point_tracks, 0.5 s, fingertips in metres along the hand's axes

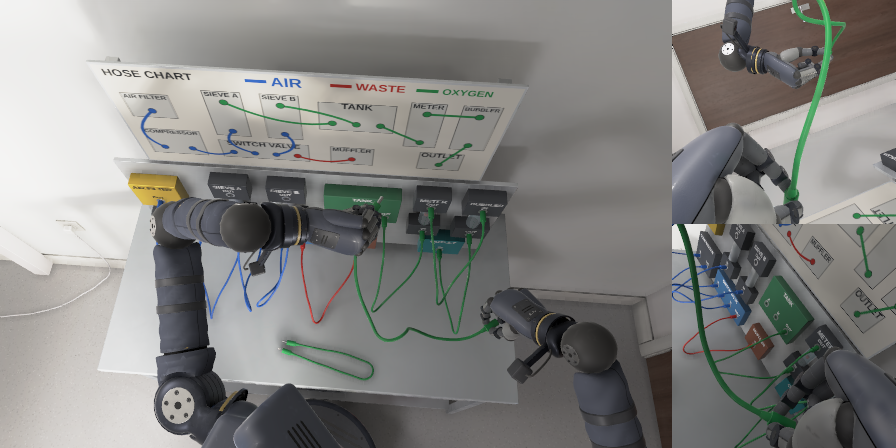R 289 190 927, -8 46 89, -47 -80 37, 0, tips 15 37 124, 16 59 126, 7 45 63, -10 42 56, -22 41 51. L 58 -17 831, 57 -47 68, -78 -57 26, 1, tips 16 -35 124, 16 -57 125, 6 -45 62, -10 -43 56, -22 -42 51. Base. Camera 1442, -1 -42 -91
0: (515.5, 304.7, 0.821)
1: (493.1, 329.5, 0.924)
2: (486.8, 320.1, 0.931)
3 thumb: (0.015, 0.037, 0.124)
4 index: (0.016, 0.059, 0.126)
5 middle: (0.007, 0.045, 0.063)
6 ring: (-0.010, 0.042, 0.056)
7 little: (-0.022, 0.041, 0.051)
10: (328.2, 249.1, 0.750)
11: (364.5, 209.5, 0.834)
12: (374.5, 216.5, 0.828)
13 thumb: (0.016, -0.035, 0.124)
14 index: (0.016, -0.057, 0.125)
15 middle: (0.006, -0.045, 0.062)
16 ring: (-0.010, -0.043, 0.056)
17 little: (-0.022, -0.042, 0.051)
base: (0.000, 0.000, 0.000)

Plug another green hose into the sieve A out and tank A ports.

0: (515.4, 304.5, 0.821)
1: (493.2, 329.4, 0.923)
2: (486.8, 319.8, 0.931)
3 thumb: (0.019, 0.065, 0.110)
4 index: (0.022, 0.029, 0.111)
6 ring: (-0.011, 0.043, 0.056)
7 little: (-0.021, 0.041, 0.051)
10: (333.8, 231.6, 0.707)
11: (387.3, 177.8, 0.747)
12: (397.2, 186.4, 0.740)
13 thumb: (0.021, -0.063, 0.112)
14 index: (0.022, -0.029, 0.110)
16 ring: (-0.011, -0.043, 0.055)
